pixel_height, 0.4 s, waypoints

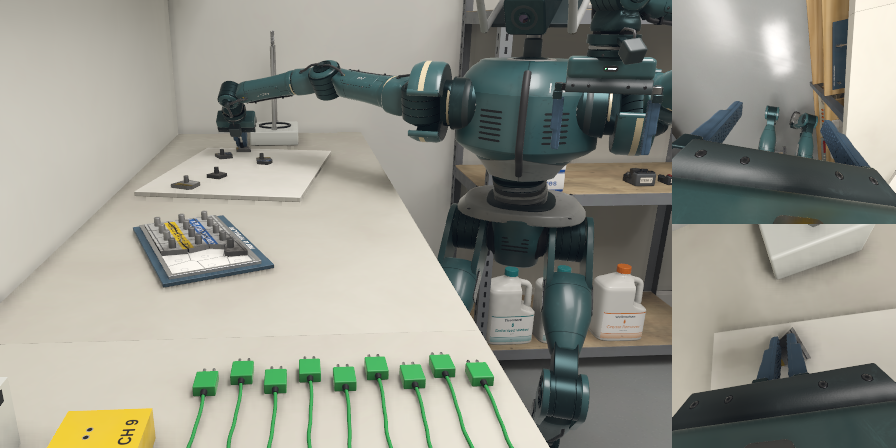R -292 351 1865, 2 76 65, 100 0 -4, 10. L 383 165 874, 0 100 0, -94 0 35, 110. Base. Camera 391, 0 31 95, 100 0 0

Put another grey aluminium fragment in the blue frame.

R240132069499500499490 L598142226 B500500500
